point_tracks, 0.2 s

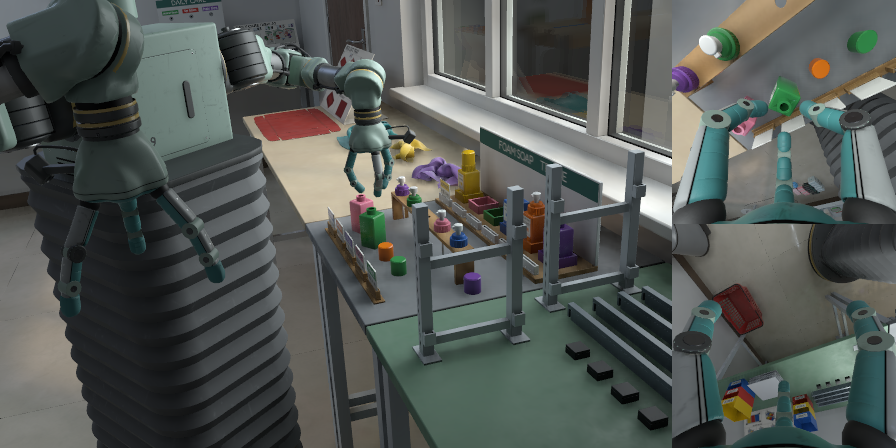R -205 49 700, 9 92 37, 65 -34 68, 142, tips 0 -82 147, 71 41 147, -71 41 147. L 85 -84 1499, 10 92 37, 22 34 -91, 42, tips 0 29 146, 25 -15 146, -25 -14 146. Base. Camera 620, -9 -92 -37
0: (116.6, 160.6, 0.656)
1: (70.3, 301.7, 0.645)
2: (201.3, 241.9, 0.756)
3: (0.000, -0.082, 0.147)
4: (0.071, 0.041, 0.147)
5: (-0.071, 0.041, 0.147)
10: (368.4, 134.2, 1.454)
11: (376.5, 190.0, 1.470)
12: (369.0, 181.9, 1.527)
13: (0.000, 0.029, 0.146)
14: (0.025, -0.015, 0.146)
15: (-0.025, -0.014, 0.146)
base: (0.000, 0.000, 0.000)

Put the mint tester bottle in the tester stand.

0: (116.9, 160.6, 0.655)
1: (70.6, 301.8, 0.645)
2: (201.5, 241.9, 0.755)
10: (363.7, 136.9, 1.460)
11: (372.5, 192.3, 1.477)
12: (363.7, 184.4, 1.533)
13: (0.000, 0.028, 0.147)
15: (-0.025, -0.013, 0.146)
